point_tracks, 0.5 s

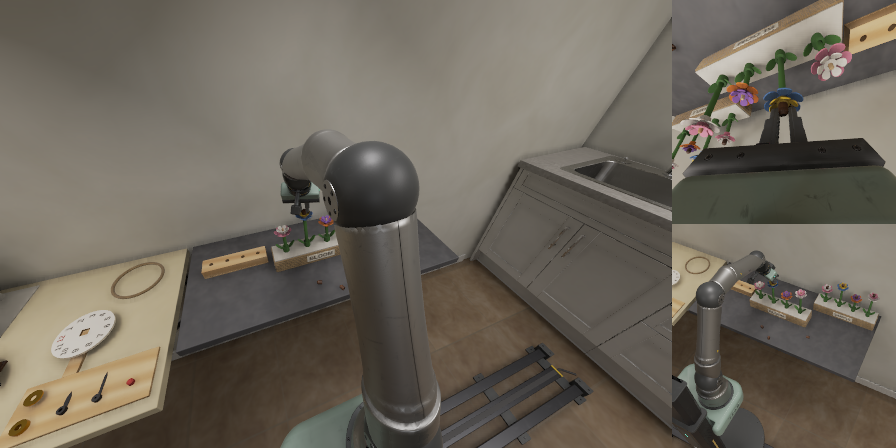R -110 -53 758, -4 43 90, -100 4 -6, 13. Base. Camera 665, 0 -78 -63
0: (298.9, 187.0, 0.649)
1: (307.5, 207.1, 0.759)
2: (297.7, 207.4, 0.757)
base: (0.000, 0.000, 0.000)

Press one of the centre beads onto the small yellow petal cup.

0: (299.0, 186.8, 0.649)
1: (309.7, 206.9, 0.759)
2: (295.5, 207.3, 0.756)
